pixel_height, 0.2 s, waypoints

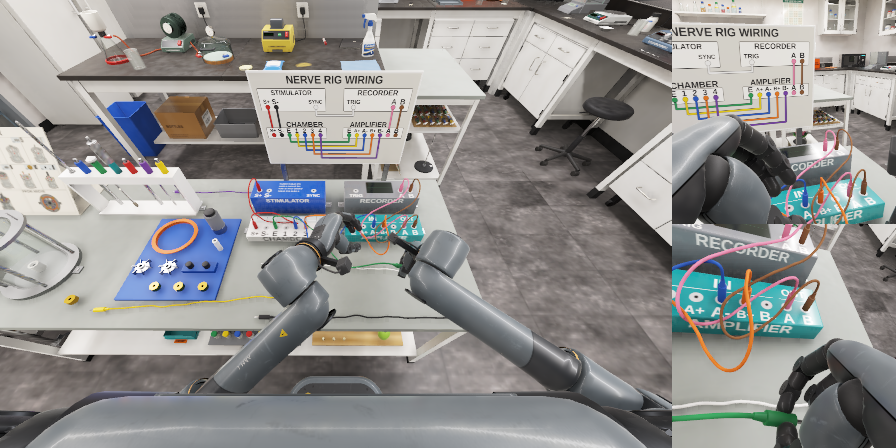R 182 581 298, -30 95 -11, 52 26 81, 0, tips 16 35 107, 25 56 108, 6 45 63, -14 43 57. L 46 452 315, 62 74 26, 7 28 -96, 27, tips 16 -25 123, 25 -68 124, 6 -68 124, -13 -40 67. Base. Head 0 52. Camera 663, 0 79 62, 100 0 0

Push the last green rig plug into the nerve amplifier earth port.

R396267093496491515501t503509496i499491495m500500501r500500500 L354236211500500500501t500500500i500500500m500500501r500500500 B500500500
